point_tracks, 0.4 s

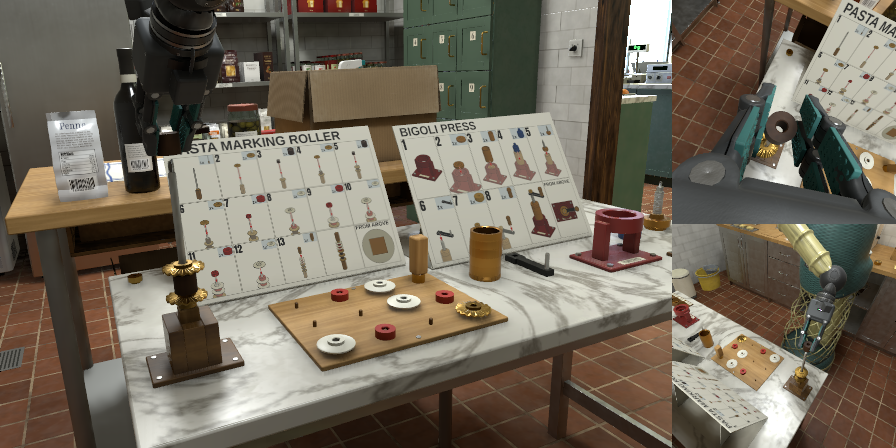R -210 -116 682, -35 53 77, 84 -18 51, 29. Camera 373, -4 -96 -27
0: (176.9, 52.8, 0.589)
1: (143.6, 129.9, 0.669)
2: (183.5, 126.2, 0.694)

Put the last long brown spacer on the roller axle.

0: (180.8, 80.1, 0.597)
1: (150.8, 152.8, 0.679)
2: (183.4, 149.0, 0.699)
